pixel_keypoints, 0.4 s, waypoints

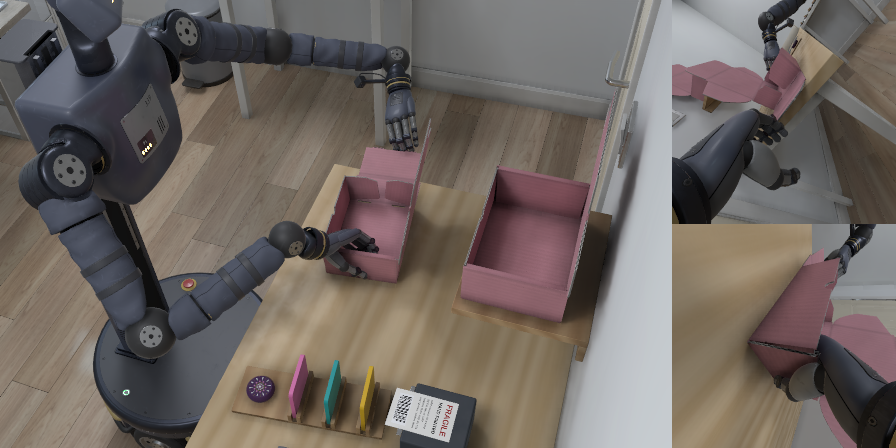R 60 100 1639, 67 68 31, 33 -64 69, 4, tips 16 39 123, 21 58 123, 4 58 124, -12 59 120, -27 62 108. L 170 -195 1933, 30 89 34, 26 -42 87, 53, tips 15 -13 125, 21 -81 125, 4 -80 125, -13 -81 122, -28 -84 110. Base. Camera 1313, -6 -67 -74

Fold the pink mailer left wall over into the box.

R489523511526582509529575507t503530484i500487496m500493497r500500500l500500501 L553306483567374477561382470t500500500i500500500m501497500r500500500l500500500
